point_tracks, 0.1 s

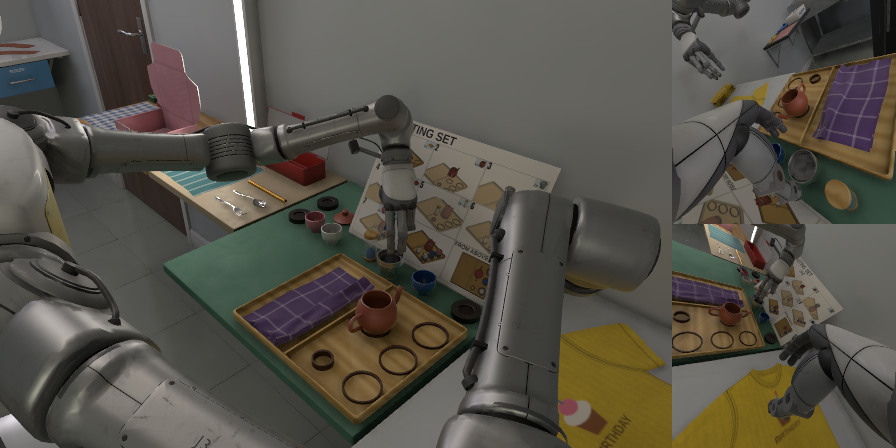R 253 134 703, 2 85 53, 8 -53 84, 65, tips 12 11 134, 26 91 135, 7 92 135, -11 43 71. L 116 25 1097, 2 87 48, -6 -48 87, 85, tips 10 0 134, 25 -101 136, 6 -102 135, -11 -43 71. Base. Camera 698, -2 -85 -52
0: (542.6, 250.1, 0.639)
1: (532.8, 347.3, 0.667)
2: (518.8, 303.0, 0.738)
3: (0.012, 0.011, 0.134)
4: (0.026, 0.091, 0.135)
5: (0.007, 0.092, 0.135)
6: (-0.011, 0.043, 0.071)
10: (392.6, 182.5, 1.039)
11: (387.2, 223.1, 1.143)
12: (394.9, 248.5, 1.051)
13: (0.010, 0.000, 0.134)
14: (0.025, -0.101, 0.136)
15: (0.006, -0.102, 0.135)
16: (-0.011, -0.043, 0.071)
base: (0.000, 0.000, 0.000)

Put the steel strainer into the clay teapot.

0: (542.7, 250.2, 0.638)
1: (532.9, 347.5, 0.667)
2: (518.8, 303.2, 0.738)
4: (0.026, 0.092, 0.135)
10: (392.4, 183.8, 1.042)
11: (386.9, 223.2, 1.147)
12: (395.4, 249.3, 1.057)
16: (-0.011, -0.044, 0.071)
